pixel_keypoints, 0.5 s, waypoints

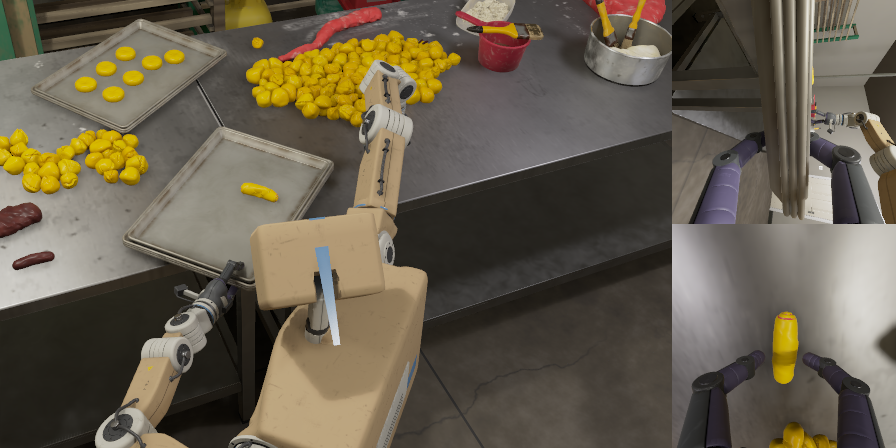R 124 -179 2035, -10 65 76, -97 10 -21, 43, tips 0 -30 146, 0 29 146. L -215 107 1733, 34 -46 82, 15 -83 -53, 13, tips 0 16 146, 0 -14 146. Camera 1304, 7 -72 -69

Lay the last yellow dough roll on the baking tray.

R553349504556399503536401504t500503500i500497500 L377615500403566502402577498t500491496i500508497
